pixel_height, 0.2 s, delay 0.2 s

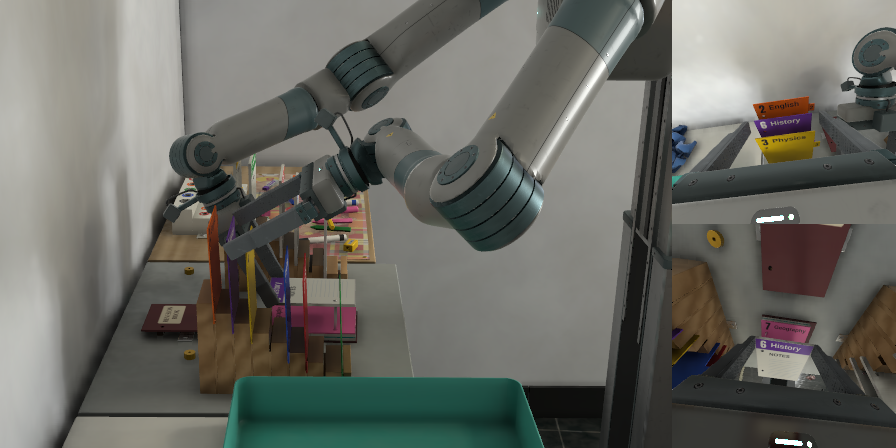R -101 681 1561, 48 88 -2, 3 0 100, 104. L -138 515 1376, -87 50 0, 0 0 100, 128. Base. Camera 760, 0 34 94, 100 -1 0

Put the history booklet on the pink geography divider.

R274285079500500500492 L238231245 B500500500
